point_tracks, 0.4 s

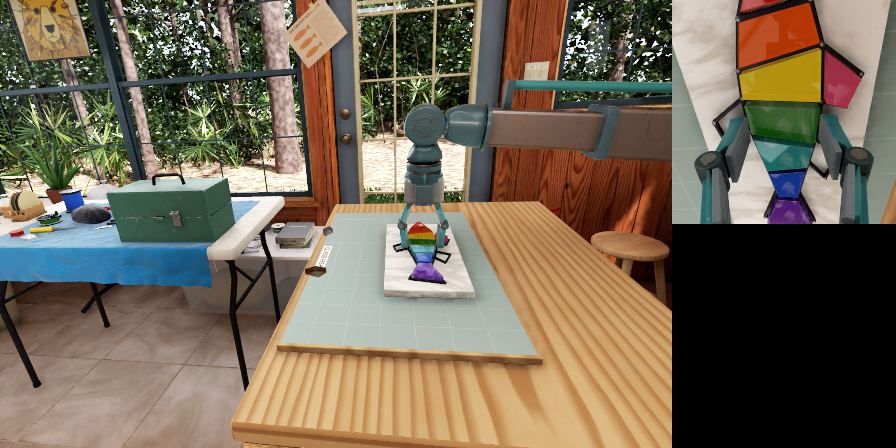R 174 33 727, 7 93 36, 98 0 -18, 57. Base. Camera 346, -6 -93 -36
0: (422.5, 181.4, 0.684)
1: (401.8, 239.1, 0.734)
2: (441.0, 239.5, 0.720)
base: (0.000, 0.000, 0.000)

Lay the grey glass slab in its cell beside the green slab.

0: (422.4, 179.1, 0.683)
1: (398.9, 237.1, 0.734)
2: (444.0, 237.4, 0.717)
